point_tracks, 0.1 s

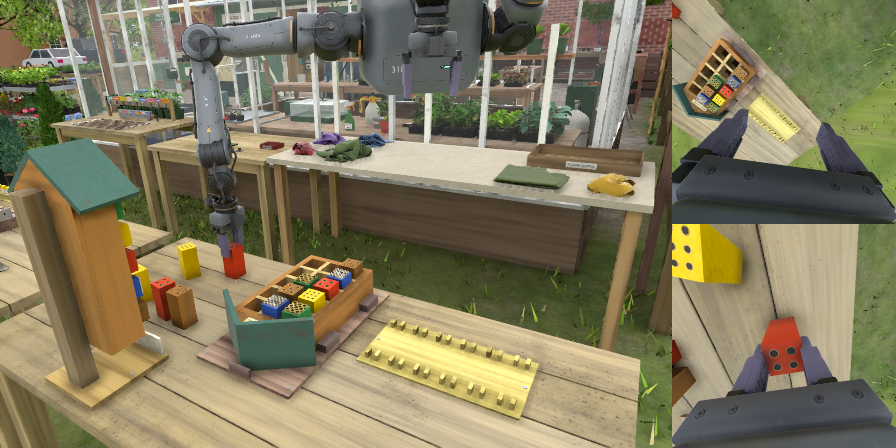R -304 74 1366, 5 93 38, 54 -34 77, 44. L 211 -296 1043, 5 92 38, 100 -6 3, 94. Base. Camera 657, -5 -92 -38
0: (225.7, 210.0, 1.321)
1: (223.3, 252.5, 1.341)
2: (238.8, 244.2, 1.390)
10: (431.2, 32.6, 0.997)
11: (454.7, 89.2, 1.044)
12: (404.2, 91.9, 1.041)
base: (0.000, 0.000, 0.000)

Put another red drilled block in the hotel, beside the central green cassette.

0: (225.6, 210.0, 1.320)
1: (224.5, 251.9, 1.345)
2: (237.6, 244.9, 1.386)
